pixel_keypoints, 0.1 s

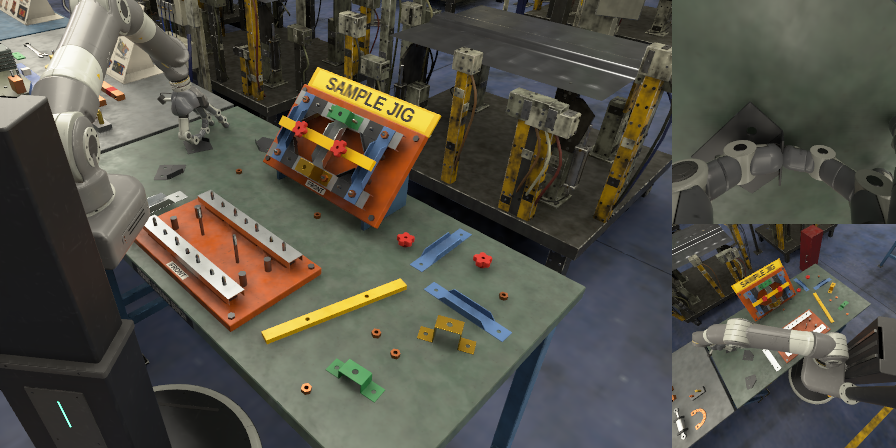R -430 -271 1693, 16 77 61, 37 -62 69, 0, tips 0 -13 156, 30 106 171, 0 6 159, -30 102 173. Base. Camera 812, 1 -80 -60

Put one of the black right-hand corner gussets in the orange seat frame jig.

R352315494362369493366365493t500511494i500493504m500482488r500494503 B500500500
